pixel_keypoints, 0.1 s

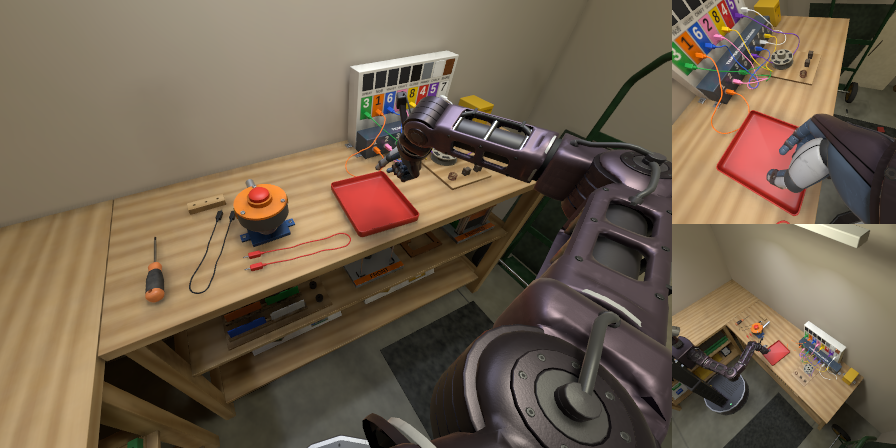R 116 -131 655, -62 24 75, 78 6 63, 13, tips 13 22 105, 13 58 105, 5 37 62, -8 33 55, -18 32 50. Base. Head -37 46. Camera 546, 0 -69 -72

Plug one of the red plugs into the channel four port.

R586383495537417490549421498t500500500i500500500m500500500r500500499l500500500 B500500500
